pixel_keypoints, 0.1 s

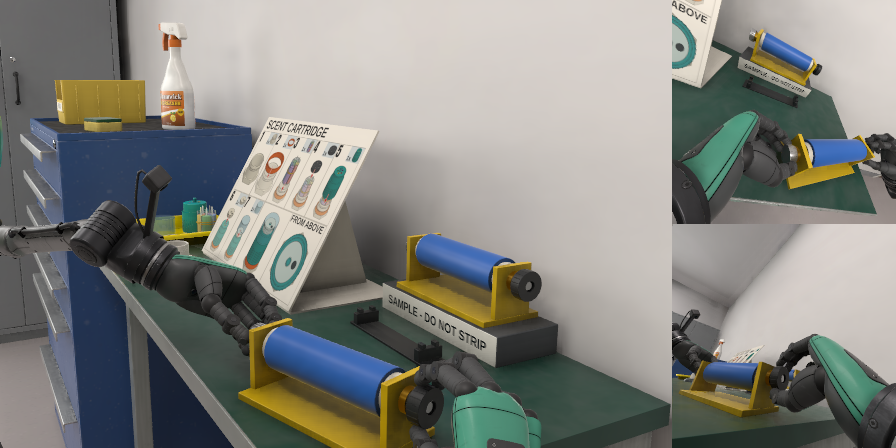R 82 161 621, -30 -1 95, 26 -96 7, 32, tips 15 21 125, 24 68 126, 7 68 125, -10 40 66, -21 39 60. L -89 123 796, 56 62 -55, -69 -2 -73, 24, tips 15 -25 124, 21 -64 126, 4 -64 125, -12 -58 122, -27 -60 109. Base. Camera 342, 0 -98 -20

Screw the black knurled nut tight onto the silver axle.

R666802506583795497598740505t503532489i498487495m499486494r500500497l501501498 L373557500412661507431658493t503471490i498521492m500508497r500500500l500500500 B500500500
